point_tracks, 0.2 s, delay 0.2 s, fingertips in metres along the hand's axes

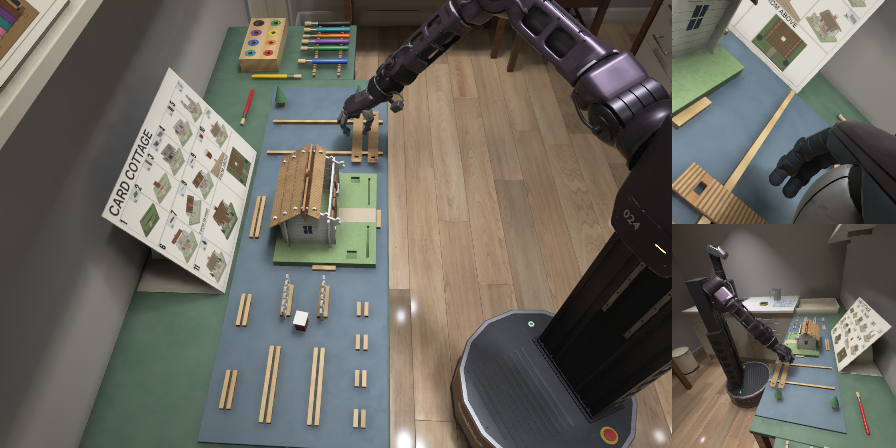R 51 -234 1190, 1 60 80, -100 -4 5, 29, tips 13 19 104, 20 60 105, 5 60 106, -8 34 56, -18 33 50. Base. Camera 877, -5 -60 -80
0: (356.4, 90.2, 1.094)
1: (365.2, 130.0, 1.188)
2: (345.7, 129.5, 1.191)
3 thumb: (0.013, 0.019, 0.104)
4 index: (0.020, 0.060, 0.105)
5 middle: (0.005, 0.060, 0.106)
6 ring: (-0.008, 0.034, 0.056)
7 little: (-0.018, 0.033, 0.050)
base: (0.000, 0.000, 0.000)

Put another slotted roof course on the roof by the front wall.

0: (356.0, 96.1, 1.119)
1: (366.0, 134.3, 1.213)
2: (346.7, 134.1, 1.216)
5 middle: (0.005, 0.060, 0.105)
6 ring: (-0.009, 0.034, 0.056)
7 little: (-0.017, 0.033, 0.050)
